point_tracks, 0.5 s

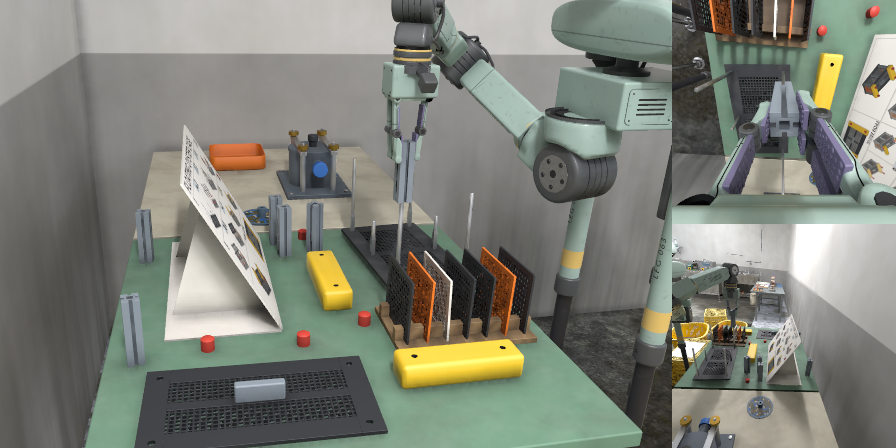R 122 -130 1118, -3 94 35, -96 7 -27, 25. Base. Camera 549, 2 -94 -35
0: (409.5, 79.2, 1.076)
1: (416.3, 148.3, 1.124)
2: (392.2, 149.2, 1.111)
base: (0.000, 0.000, 0.000)

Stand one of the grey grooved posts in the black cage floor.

0: (406.4, 123.4, 1.103)
1: (410.7, 189.1, 1.149)
2: (392.2, 190.2, 1.139)
